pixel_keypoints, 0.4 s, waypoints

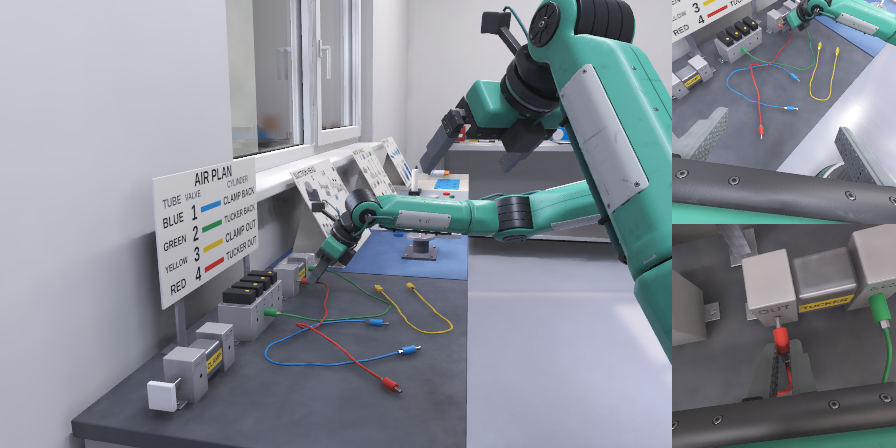R -52 128 1239, -54 78 31, 27 -19 94, 13. L 170 -79 673, -29 49 82, 93 -5 36, 110. Camera 430, -1 -98 -21

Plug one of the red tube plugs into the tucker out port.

R501521501473582506476577496 L687309500673405500588406500
